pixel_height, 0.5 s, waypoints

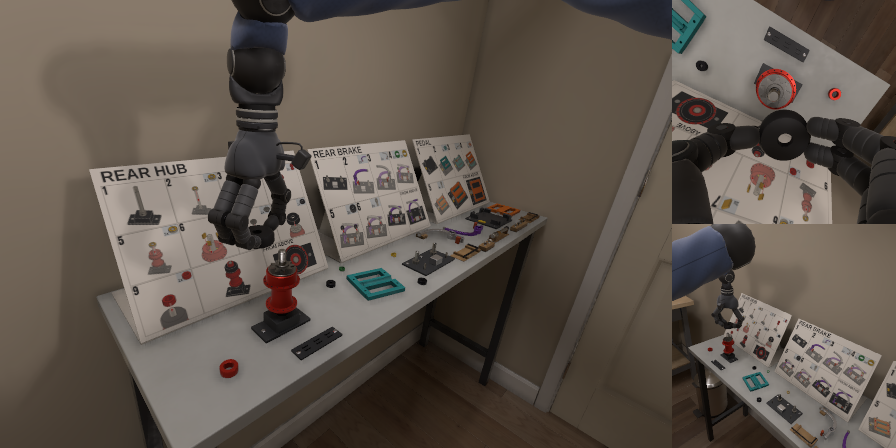R -114 244 521, -1 100 0, -38 -1 -93, 46, tips 0 -36 160, 15 32 160, -15 33 160. Base. Camera 421, 2 38 93, 100 -7 0

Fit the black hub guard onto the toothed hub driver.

R265234177500500499486t500505498i500495499m500496499 B500500500
